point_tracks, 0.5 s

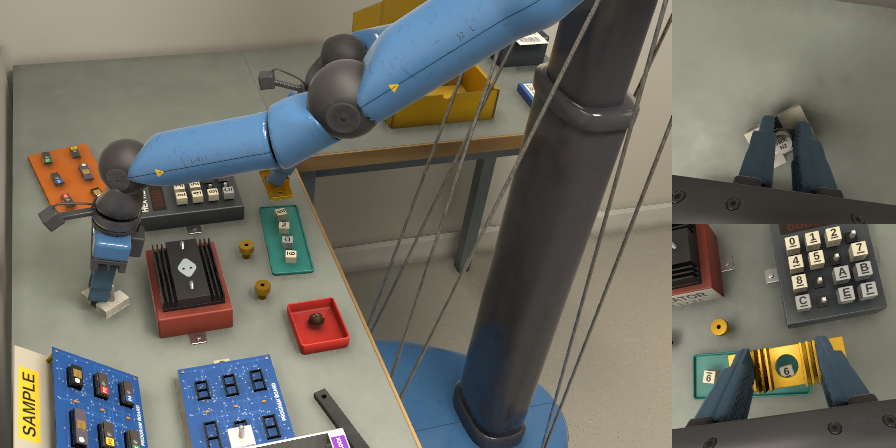R -109 -97 1371, -54 74 40, -29 -61 74, 58. L -356 95 1223, -33 77 54, -21 -62 76, 20. Base. Camera 895, 8 -78 -62
0: (308.4, 108.9, 1.323)
1: (276.0, 178.6, 1.342)
2: (265.5, 152.7, 1.400)
10: (112.4, 224.3, 1.158)
11: (98.4, 277.1, 1.238)
12: (98.1, 295.1, 1.208)
base: (0.000, 0.000, 0.000)

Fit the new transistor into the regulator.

0: (308.6, 108.7, 1.323)
1: (275.0, 175.4, 1.349)
2: (266.8, 155.3, 1.393)
10: (112.2, 221.7, 1.155)
11: (98.1, 279.1, 1.228)
12: (97.9, 288.3, 1.212)
